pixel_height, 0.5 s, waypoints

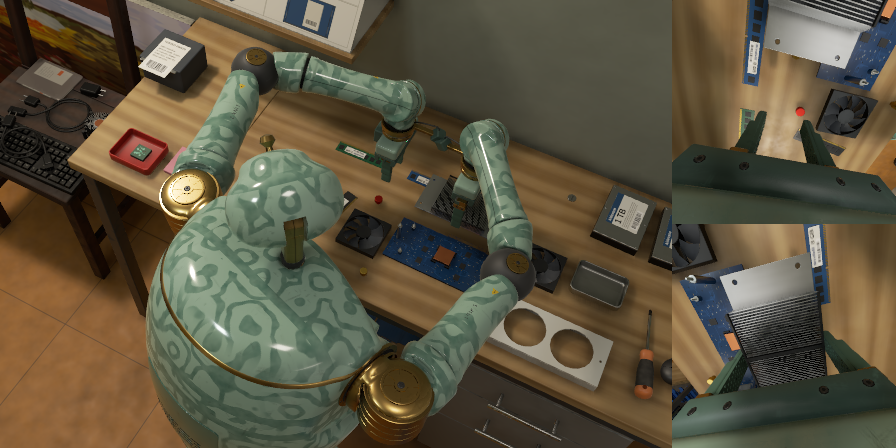R 308 1330 944, 0 100 1, 47 -1 88, 98. L 154 1323 1034, 0 100 0, -47 -1 -88, 48. Base. Camera 1419, 2 83 56, 100 -2 0

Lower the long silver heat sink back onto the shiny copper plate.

R448236067500500500488 L391166096500500500500 B500500500
